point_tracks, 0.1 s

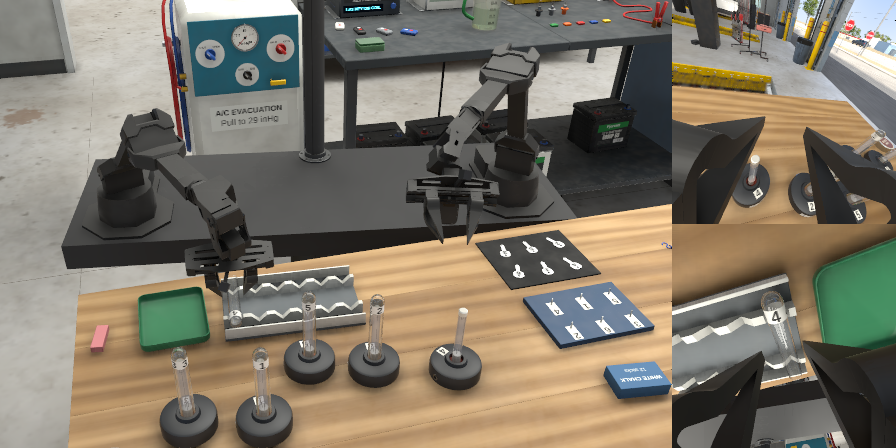R -190 119 1240, -7 63 77, -98 10 -16, 38. L 188 21 1072, -5 82 -58, -100 -4 3, 38. Camera 1713, 1 -84 -55
0: (227.9, 248.5, 1.148)
1: (247.3, 286.2, 1.245)
2: (215.7, 289.7, 1.236)
10: (450.1, 177.6, 1.141)
11: (435.4, 235.8, 1.073)
12: (471.9, 237.3, 1.071)

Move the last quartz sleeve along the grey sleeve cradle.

0: (228.2, 250.7, 1.151)
1: (247.4, 287.7, 1.249)
2: (216.1, 291.2, 1.239)
10: (450.0, 177.8, 1.141)
11: (435.4, 235.9, 1.073)
12: (471.9, 237.4, 1.071)
